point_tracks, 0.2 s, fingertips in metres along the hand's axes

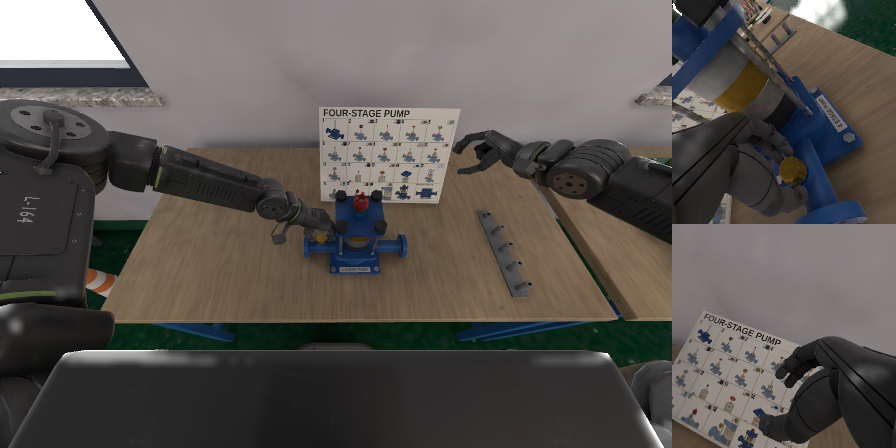R 282 -144 505, -50 19 85, 0 -98 22, 38, tips 13 14 104, 20 65 105, 5 64 105, -8 34 55, -17 33 50. L -44 39 631, -1 54 84, -99 12 -9, 33, tips 14 -18 104, 20 -62 105, 5 -63 105, -8 -33 52, -18 -33 47. Base. Head 0 57. Camera 1439, 0 -54 -84
0: (524.7, 130.1, 0.403)
1: (461.6, 170.8, 0.498)
2: (458.4, 147.3, 0.511)
3 thumb: (0.013, 0.014, 0.104)
4 index: (0.020, 0.065, 0.105)
5 middle: (0.005, 0.064, 0.105)
6 ring: (-0.008, 0.034, 0.055)
7 little: (-0.017, 0.033, 0.050)
10: (316.9, 212.2, 0.530)
11: (310.1, 238.0, 0.629)
12: (328.7, 235.6, 0.633)
13 thumb: (0.014, -0.018, 0.104)
14 index: (0.020, -0.062, 0.105)
15 middle: (0.005, -0.063, 0.105)
16 ring: (-0.008, -0.033, 0.052)
17 little: (-0.018, -0.033, 0.047)
base: (0.000, 0.000, 0.000)
head: (0.000, 0.999)

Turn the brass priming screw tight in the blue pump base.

0: (524.9, 130.1, 0.403)
1: (461.8, 170.9, 0.498)
2: (458.6, 147.2, 0.511)
3 thumb: (0.013, 0.013, 0.104)
6 ring: (-0.008, 0.035, 0.055)
10: (316.8, 212.9, 0.528)
11: (311.0, 240.7, 0.623)
12: (328.6, 234.9, 0.633)
13 thumb: (0.013, -0.017, 0.104)
15 middle: (0.005, -0.062, 0.105)
16 ring: (-0.008, -0.033, 0.053)
